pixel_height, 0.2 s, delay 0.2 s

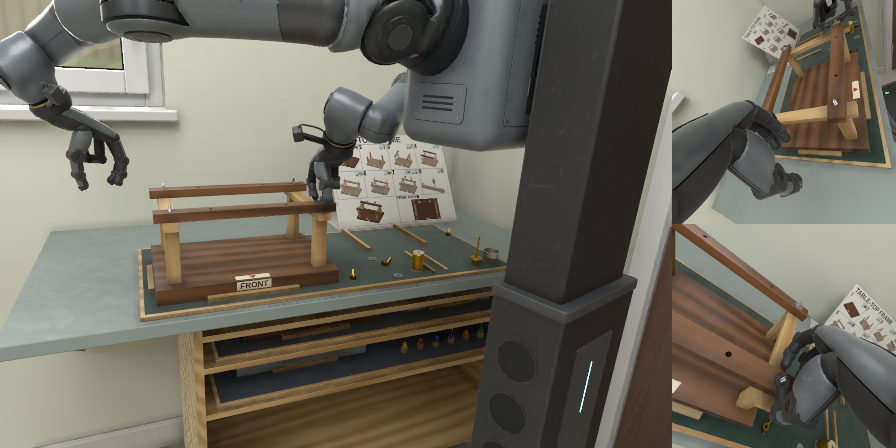R -20 249 964, 1 100 -1, -25 1 97, 13, tips 18 25 108, 26 67 109, 6 44 74, -13 40 66. L -424 194 849, 0 100 -1, -53 -1 -85, 45, tips 16 -16 124, 26 -77 125, 6 -77 124, -13 -41 66. Base. Camera 432, 1 29 96, 100 -4 0

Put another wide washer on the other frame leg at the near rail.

R321192203500500500501t500500500i500500500m500500500r500500500 L099178239500500500501t500501500i500500500r500500499 B500500500
